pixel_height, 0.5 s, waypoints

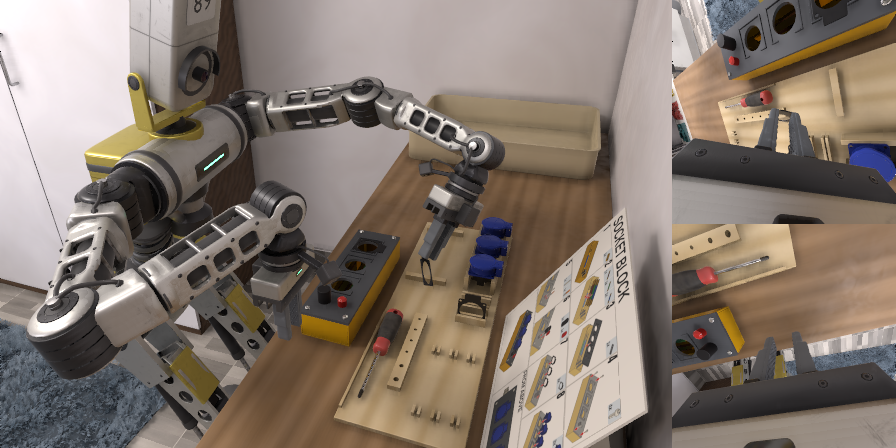R -93 575 663, 0 100 0, -40 0 -92, 24. L 154 588 871, -46 85 -27, 67 52 53, 16. Base. Camera 707, -2 51 86, 100 4 0

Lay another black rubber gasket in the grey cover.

L404248117459614488499 B500500500
